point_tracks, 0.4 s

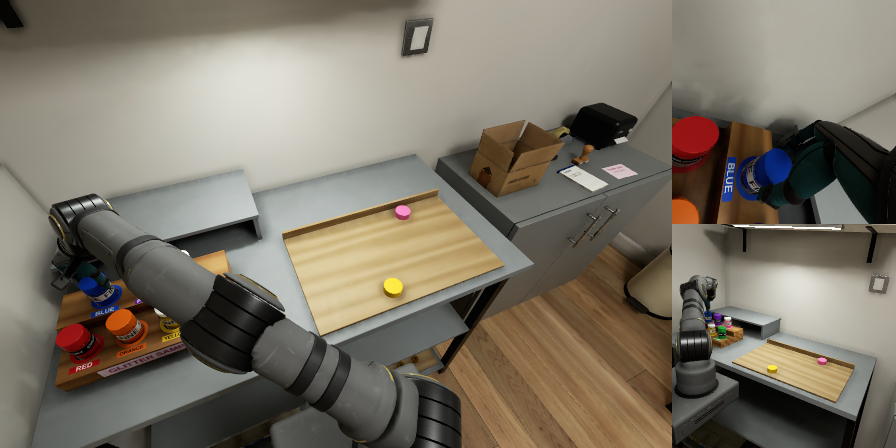R -480 112 604, 0 70 71, -96 -20 20, 34, tips 12 7 105, 12 71 105, 6 37 59. Base. Camera 1485, 0 -70 -71
0: (50.2, 239.5, 0.519)
1: (101.6, 283.3, 0.599)
2: (79.6, 276.9, 0.609)
3: (0.012, 0.007, 0.105)
4: (0.012, 0.071, 0.105)
5: (0.006, 0.037, 0.059)
base: (0.000, 0.000, 0.000)

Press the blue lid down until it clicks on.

0: (48.5, 232.9, 0.500)
1: (101.8, 279.1, 0.580)
2: (79.0, 272.4, 0.591)
4: (0.013, 0.071, 0.105)
5: (0.006, 0.037, 0.061)
